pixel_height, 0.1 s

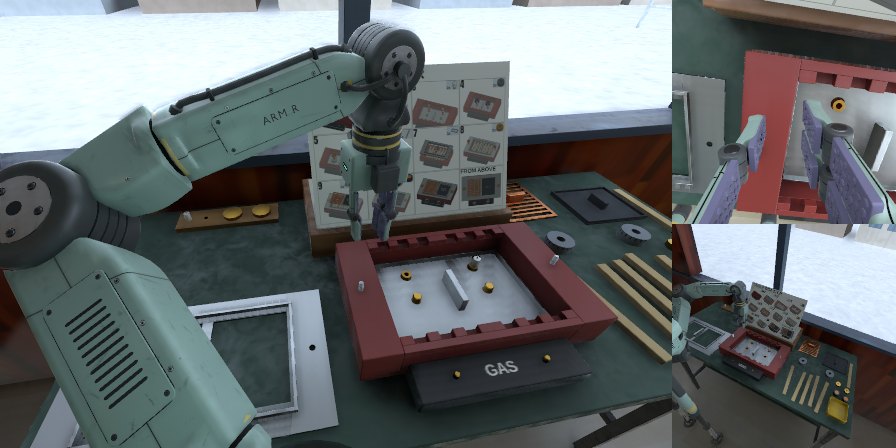R 54 323 368, 1 100 0, 96 -1 29, 30. Base. Camera 477, 0 65 76, 100 0 0

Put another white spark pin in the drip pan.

R330222152499494500500 B500500500
